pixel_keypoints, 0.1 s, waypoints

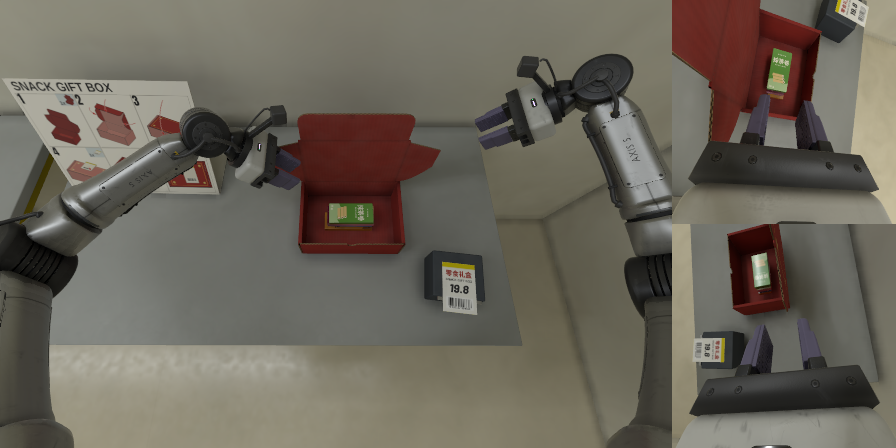R 300 -183 577, -74 25 62, 0 -93 36, 34. L -94 -104 589, 73 29 62, 3 89 -45, 35. Head 0 69. Camera 751, 0 -36 -93

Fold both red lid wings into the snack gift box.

R719318504 L372358457430420466432386466 E499500
